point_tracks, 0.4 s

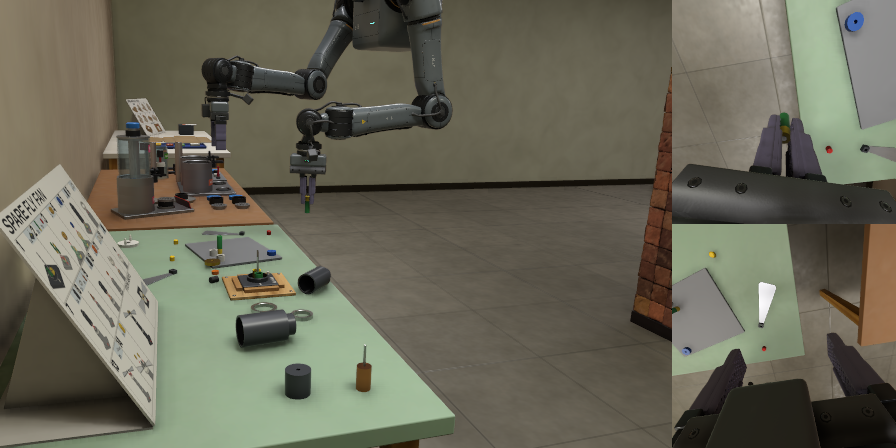R -344 -234 1721, -3 97 23, -31 -23 92, 94. L -78 -68 1609, -3 97 23, -100 -4 2, 12. Base. Camera 438, 3 -97 -23
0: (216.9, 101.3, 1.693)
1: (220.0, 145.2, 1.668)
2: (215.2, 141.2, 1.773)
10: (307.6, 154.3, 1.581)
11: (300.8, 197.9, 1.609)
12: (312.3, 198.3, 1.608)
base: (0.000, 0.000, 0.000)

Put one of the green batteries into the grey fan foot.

0: (216.3, 101.0, 1.691)
1: (219.4, 144.9, 1.666)
2: (214.6, 140.9, 1.771)
10: (307.0, 154.1, 1.579)
11: (302.2, 197.8, 1.606)
12: (309.7, 198.1, 1.606)
base: (0.053, 0.028, 0.059)
